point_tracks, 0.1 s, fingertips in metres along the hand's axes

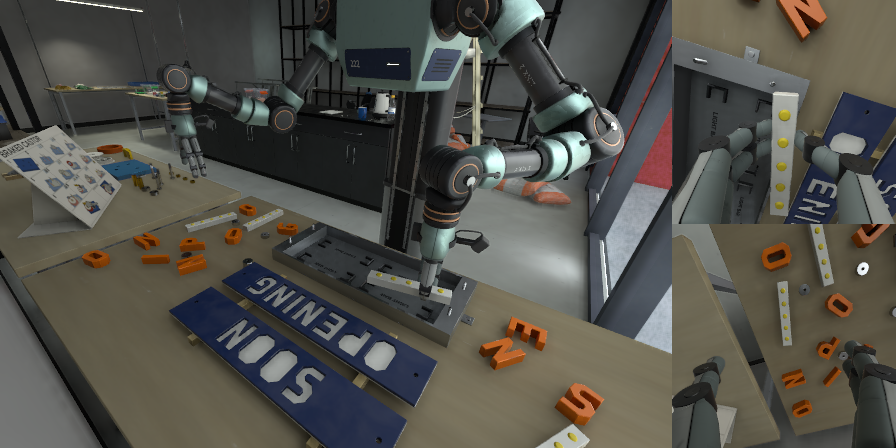R -430 -173 900, -2 88 47, 62 38 -68, 126, tips 0 -75 146, 12 74 147, -12 74 147. L 174 123 584, -1 87 49, -39 45 -81, 18, tips 0 17 144, 12 -18 146, -12 -18 146. Base. Camera 479, 3 -89 -46
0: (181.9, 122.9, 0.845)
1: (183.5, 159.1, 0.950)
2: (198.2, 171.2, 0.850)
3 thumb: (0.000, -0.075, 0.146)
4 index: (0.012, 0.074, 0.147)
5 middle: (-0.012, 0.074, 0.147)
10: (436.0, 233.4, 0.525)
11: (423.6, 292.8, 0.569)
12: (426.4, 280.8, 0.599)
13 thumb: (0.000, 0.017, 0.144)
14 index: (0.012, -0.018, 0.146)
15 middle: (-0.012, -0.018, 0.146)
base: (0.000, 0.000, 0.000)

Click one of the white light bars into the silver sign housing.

0: (182.0, 122.9, 0.845)
1: (183.6, 159.1, 0.951)
2: (198.2, 171.1, 0.851)
10: (420.1, 233.6, 0.578)
11: (409.8, 285.5, 0.628)
12: (414.0, 279.6, 0.645)
13 thumb: (0.000, -0.013, 0.128)
14 index: (0.012, 0.008, 0.134)
15 middle: (-0.012, 0.006, 0.135)
